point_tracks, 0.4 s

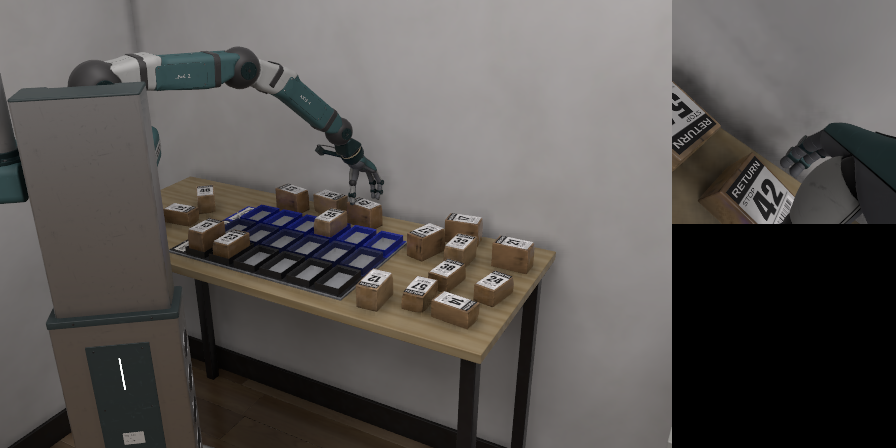R 82 -78 2059, 2 96 27, 70 -21 68, 79, tips 15 0 125, 21 94 125, 4 94 126. Base. Camera 851, -3 -91 -40
0: (362.6, 155.4, 2.026)
1: (351.3, 199.4, 2.025)
2: (374.5, 193.3, 2.092)
3: (0.015, 0.000, 0.125)
4: (0.021, 0.094, 0.125)
5: (0.004, 0.094, 0.126)
base: (0.000, 0.000, 0.000)

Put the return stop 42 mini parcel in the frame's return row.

0: (362.7, 158.1, 2.030)
1: (351.5, 202.0, 2.028)
2: (374.6, 195.7, 2.096)
3: (0.015, -0.001, 0.125)
4: (0.021, 0.094, 0.126)
